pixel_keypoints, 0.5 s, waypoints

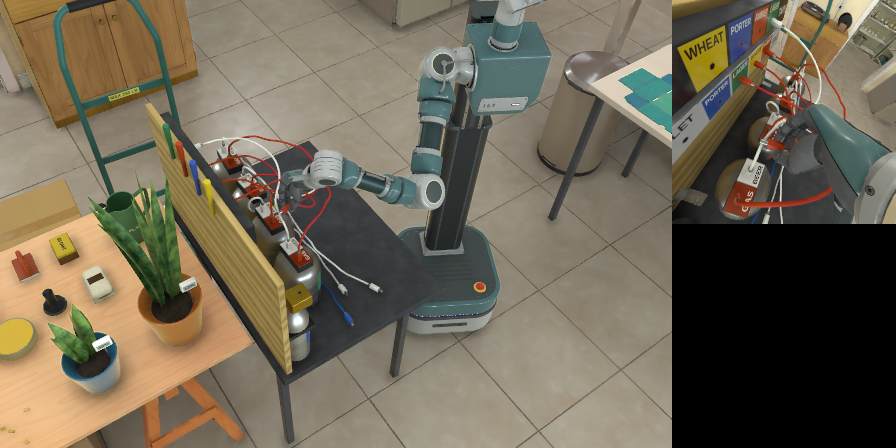R -126 -50 1743, -20 75 63, -53 -62 58, 10, tips 15 33 125, 25 58 126, 7 58 125, -10 43 56, -22 42 51. Base. Camera 2334, 1 -64 -77

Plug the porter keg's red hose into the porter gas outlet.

R435411512428473505425467503t502519494i497490496m499492496r500500500l500500500 B500500500
